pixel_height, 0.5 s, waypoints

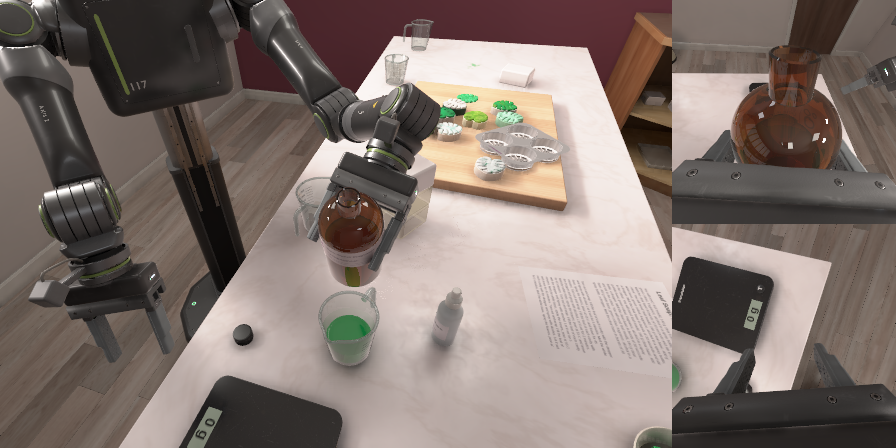R -296 479 272, 14 92 -37, -99 12 -8, 69. L 2 362 352, -46 60 -65, -85 -10 51, 85. Camera 613, -2 67 74, 100 3 0

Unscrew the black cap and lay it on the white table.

R137347135499500500500 L328244244526480526490
